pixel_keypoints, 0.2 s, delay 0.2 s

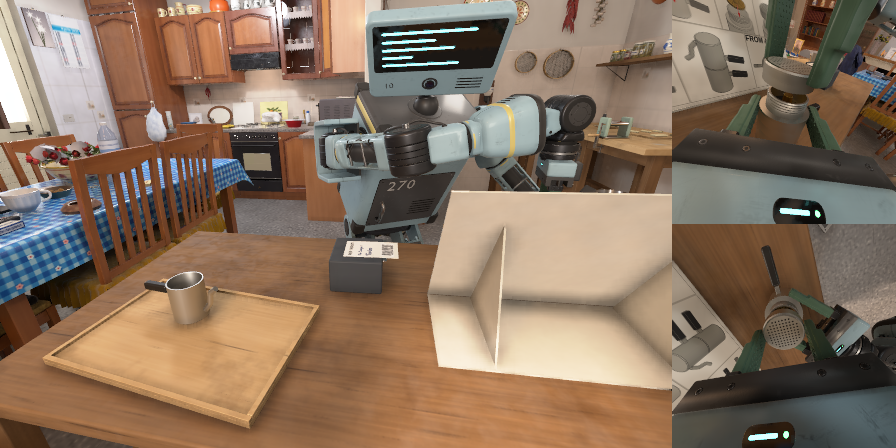R 462 -25 717, 4 93 37, 35 -36 86, 55. L 463 30 744, -87 27 -41, -48 -32 82, 63. Base. Camera 389, -3 -93 -37

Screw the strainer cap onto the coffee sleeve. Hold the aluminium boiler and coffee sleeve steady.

R714415515705502521699487508 L729497500684510495716527506 B500500500
